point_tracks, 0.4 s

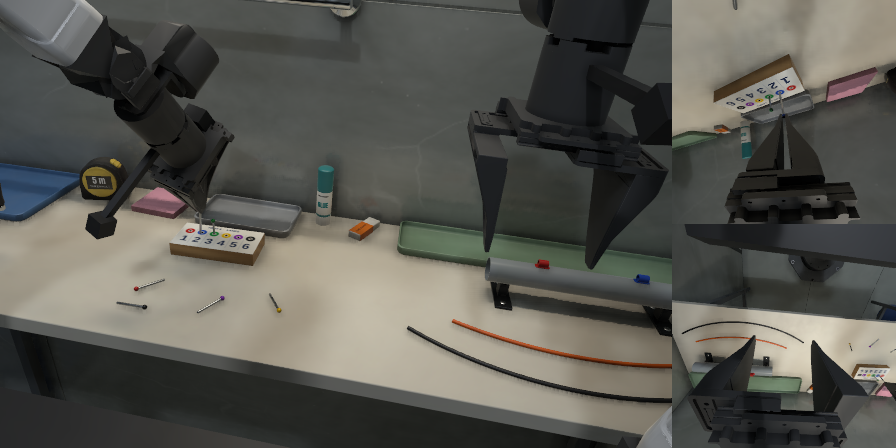R 158 16 368, -9 87 48, -98 -16 11, 75. L -192 -25 664, 17 35 92, -87 -38 31, 4. Camera 382, 7 -87 -49
0: (594.2, 86.0, 0.310)
1: (604.3, 253.9, 0.362)
2: (477.4, 233.6, 0.373)
10: (151.3, 164.7, 0.554)
11: (189.8, 201.8, 0.668)
12: (203.5, 208.2, 0.660)

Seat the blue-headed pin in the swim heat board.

10: (152.7, 165.4, 0.556)
11: (192.8, 201.6, 0.670)
12: (204.0, 206.8, 0.663)
